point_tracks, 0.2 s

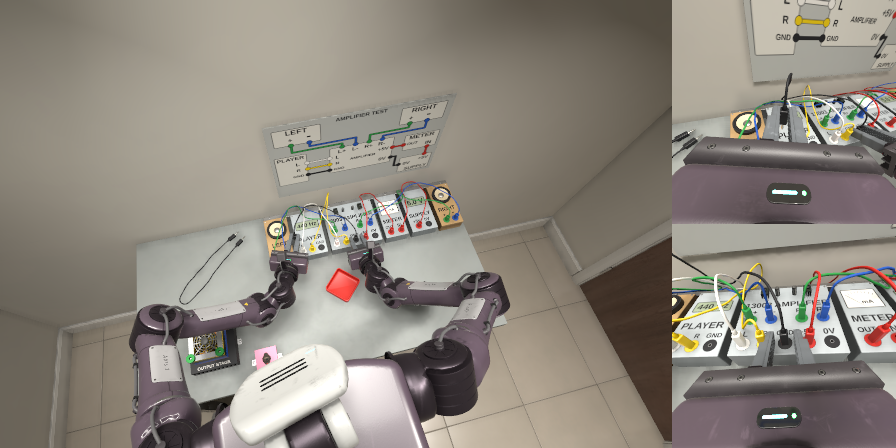R 72 54 1319, -25 -55 79, 96 -25 13, 27. L -132 45 1211, 9 -72 68, 100 9 -4, 11. Base. Camera 2067, 0 -45 -89
0: (366.8, 260.3, 1.224)
1: (349.3, 240.2, 1.316)
2: (362.2, 236.7, 1.322)
10: (286.9, 267.5, 1.129)
11: (298.4, 237.7, 1.210)
12: (288.8, 236.8, 1.211)
base: (0.000, 0.000, 0.000)

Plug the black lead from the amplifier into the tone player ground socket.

0: (368.4, 263.3, 1.217)
1: (350.7, 243.0, 1.309)
2: (363.6, 239.5, 1.315)
10: (287.0, 267.4, 1.129)
11: (296.8, 237.5, 1.211)
12: (290.6, 236.9, 1.212)
